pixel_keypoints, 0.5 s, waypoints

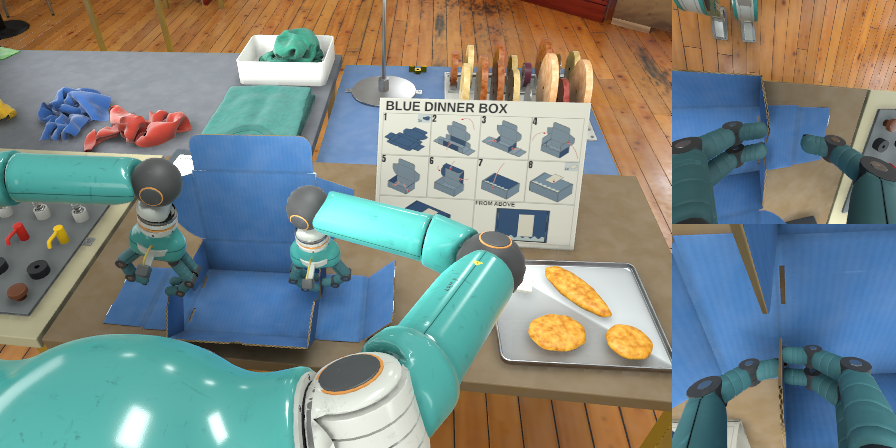R -30 120 1050, 6 62 78, -99 -3 10, 0, tips 0 -10 128, 12 5 131, -12 5 130. L -311 109 939, -21 72 66, -97 -23 -6, 32, tips 0 25 129, 12 -24 130, -12 -24 131. Base. Camera 805, -5 -76 -65

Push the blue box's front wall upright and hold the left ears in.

R479538505490593504480592504t500508497i500490492m500493497 L302582483291646484317655483t500499500i500500500m500500500 B500500500
